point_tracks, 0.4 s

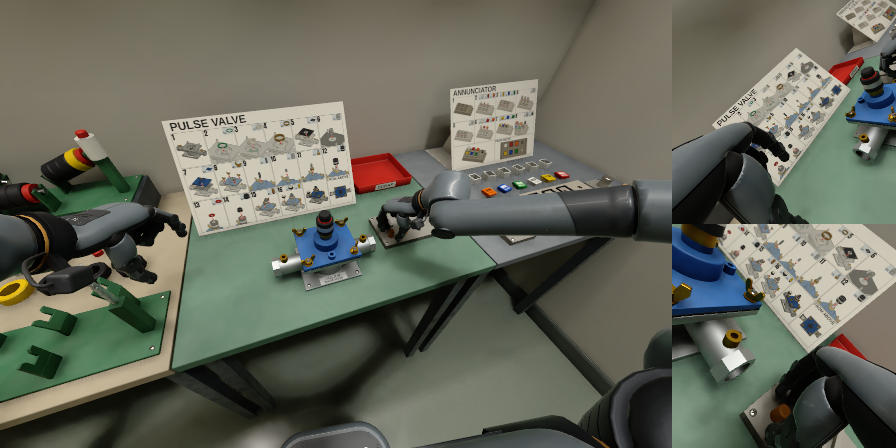R 158 20 679, 1 70 71, -62 -55 55, 31, tips 17 23 124, 26 71 125, 6 71 124, -13 40 67. L -290 46 399, 3 56 83, -10 83 -55, 46, tips 17 -4 124, 27 -89 125, 6 -44 75, -13 -40 66. Base. Head -8 45. Camera 534, 0 -71 -71
0: (398.1, 197.2, 0.594)
1: (397.4, 235.5, 0.665)
2: (383.8, 225.2, 0.693)
3: (0.017, 0.023, 0.124)
4: (0.026, 0.071, 0.125)
5: (0.006, 0.071, 0.124)
6: (-0.013, 0.040, 0.067)
10: (100.6, 206.4, 0.299)
11: (150.6, 269.2, 0.381)
12: (170.6, 233.7, 0.417)
13: (0.017, -0.004, 0.124)
14: (0.027, -0.089, 0.125)
15: (0.006, -0.044, 0.075)
16: (-0.013, -0.040, 0.066)
base: (0.000, 0.000, 0.000)
head: (-0.139, 0.785)

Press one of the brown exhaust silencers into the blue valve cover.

0: (397.9, 197.8, 0.595)
1: (396.1, 235.1, 0.668)
2: (384.7, 226.4, 0.692)
3: (0.017, 0.028, 0.123)
4: (0.025, 0.065, 0.125)
5: (0.006, 0.067, 0.124)
6: (-0.013, 0.040, 0.066)
10: (100.5, 206.6, 0.299)
11: (150.5, 269.3, 0.381)
12: (170.5, 233.8, 0.417)
13: (0.017, -0.003, 0.124)
14: (0.028, -0.089, 0.125)
head: (-0.140, 0.785)
